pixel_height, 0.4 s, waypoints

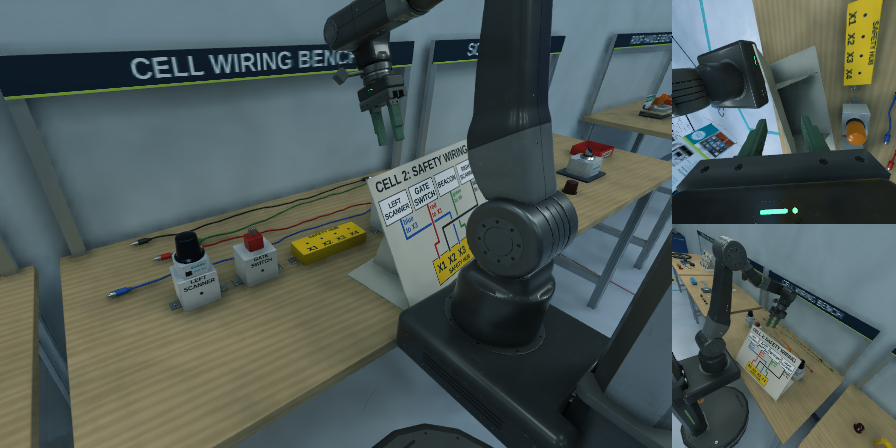R 124 237 785, 25 90 -36, -46 44 77, 48. Base. Camera 553, 1 51 86, 100 -2 0

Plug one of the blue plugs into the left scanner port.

R409134315492475498500 B500500500
